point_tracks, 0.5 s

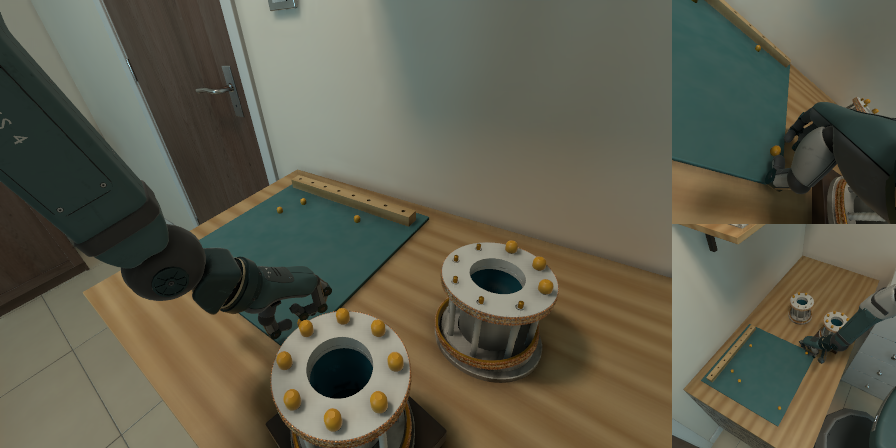R -51 149 512, 16 80 58, 84 -42 34, 15, tips 18 26 106, 17 68 108, 7 43 74. Base. Camera 425, -13 -81 -57
0: (281.1, 263.9, 0.442)
1: (291.1, 328.0, 0.506)
2: (311.3, 316.0, 0.518)
3: (0.018, 0.026, 0.106)
4: (0.017, 0.068, 0.108)
5: (0.007, 0.043, 0.074)
base: (0.000, 0.000, 0.000)

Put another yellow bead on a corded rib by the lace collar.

0: (285.2, 271.2, 0.453)
1: (296.8, 331.8, 0.518)
2: (311.0, 323.3, 0.527)
3: (0.018, 0.031, 0.106)
4: (0.019, 0.059, 0.108)
5: (0.007, 0.043, 0.073)
